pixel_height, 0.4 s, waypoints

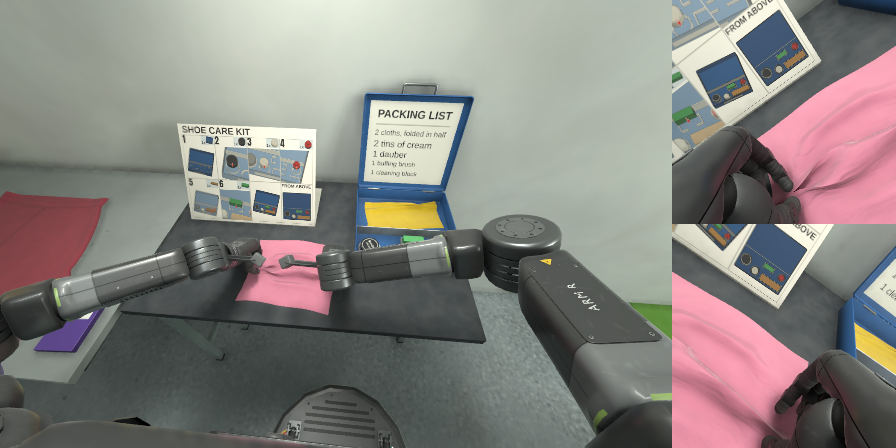R -23 617 362, -9 100 1, 10 0 99, 16, tips 15 20 125, 16 58 126, 7 44 75, -10 40 66, -22 39 60. L -222 619 382, 9 100 -1, -11 0 -99, 0, tips 16 -34 122, 17 -55 123, 7 -45 62, -10 -42 56, -22 -41 51. Base. Head 5 48. Camera 632, 0 75 66, 100 0 0

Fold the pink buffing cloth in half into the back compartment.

R327273010500500500492t500506499i501492499m500500500r500500500l500500500 L258266009500500500499t500493499i501506499m500500501r500499500l500500500 B500500500
